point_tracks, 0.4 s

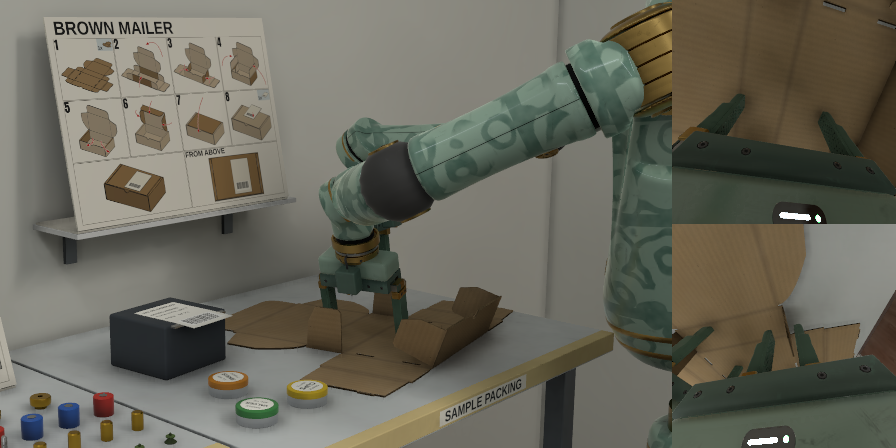R 70 82 1759, 11 99 11, 49 -15 86, 29. L 46 153 1626, 12 91 40, 87 9 -48, 103. Base. Camera 1280, 1 -98 -19
0: (369.9, 200.1, 1.746)
1: (371.1, 276.3, 1.738)
2: (384.8, 270.7, 1.780)
10: (356.5, 253.5, 1.578)
11: (403.1, 331.0, 1.597)
12: (330.0, 319.8, 1.656)
base: (0.000, 0.000, 0.000)

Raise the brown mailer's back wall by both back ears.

0: (371.7, 216.0, 1.749)
1: (377.5, 290.3, 1.754)
2: (383.1, 287.8, 1.771)
10: (355.7, 194.7, 1.561)
11: (400.8, 272.3, 1.585)
12: (329.0, 268.3, 1.627)
